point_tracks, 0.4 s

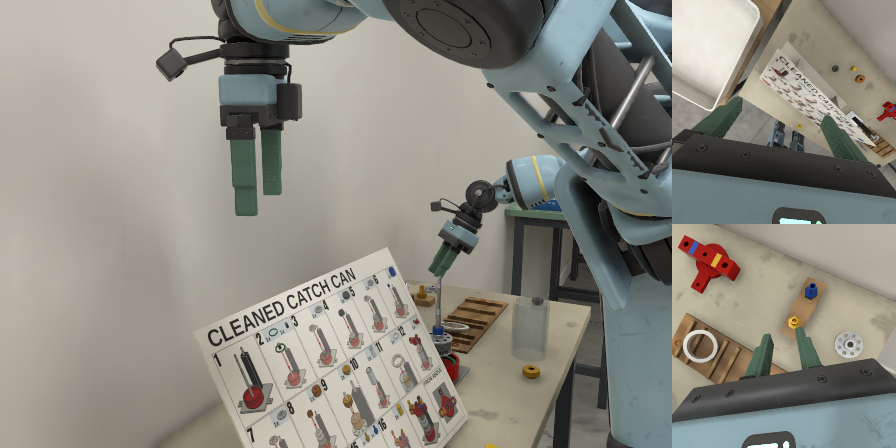R 244 113 1455, -51 86 9, -17 -21 96, 32. L -80 -33 638, 1 98 21, 10 -22 97, 110. Base. Camera 515, -2 -98 -21
0: (462.1, 227.2, 1.444)
1: (439.5, 272.7, 1.430)
2: (432.3, 266.6, 1.480)
10: (254.9, 75.8, 0.613)
11: (272.1, 182.9, 0.701)
12: (244.0, 203.3, 0.575)
base: (0.000, 0.000, 0.000)

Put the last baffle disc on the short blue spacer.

0: (458.6, 226.3, 1.530)
1: (433.7, 267.6, 1.530)
2: (431.9, 262.0, 1.581)
10: (254.7, 76.1, 0.613)
11: (271.9, 183.2, 0.702)
12: (243.9, 203.6, 0.575)
